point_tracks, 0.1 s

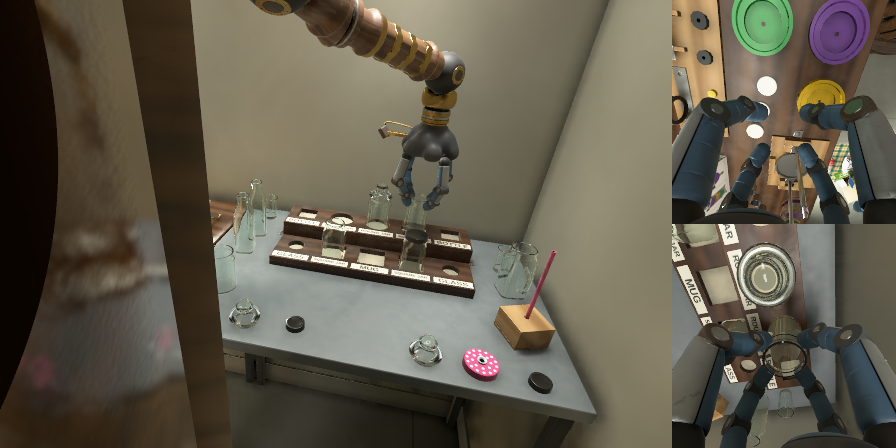R 202 -63 893, -8 88 46, 91 -13 40, 47, tips 0 -33 178, 34 0 178, 0 34 179, -32 0 179. L -520 -77 762, -7 88 46, 65 40 -65, 59, tips 0 39 179, 40 0 179, 0 -39 179, -39 0 179. Base. Camera 493, 7 -88 -47
0: (428.1, 148.6, 0.837)
1: (407.0, 198.4, 0.879)
2: (429.7, 195.6, 0.906)
3: (0.000, -0.033, 0.178)
4: (0.034, 0.000, 0.178)
5: (0.000, 0.034, 0.179)
6: (-0.032, 0.000, 0.179)
10: (68.5, 127.4, 0.707)
11: (87.9, 192.1, 0.737)
12: (79.8, 179.5, 0.788)
13: (0.000, 0.039, 0.179)
14: (0.040, 0.000, 0.179)
15: (0.000, -0.039, 0.179)
16: (-0.039, 0.000, 0.179)
base: (0.000, 0.000, 0.000)

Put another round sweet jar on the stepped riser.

0: (427.4, 153.6, 0.842)
1: (408.9, 202.6, 0.887)
2: (426.6, 200.3, 0.908)
3: (0.000, -0.021, 0.173)
4: (0.018, -0.001, 0.170)
5: (0.000, 0.017, 0.171)
6: (-0.014, 0.000, 0.170)
10: (68.8, 127.4, 0.707)
11: (88.1, 192.1, 0.737)
12: (80.0, 179.5, 0.788)
15: (0.000, -0.040, 0.179)
16: (-0.040, 0.000, 0.179)
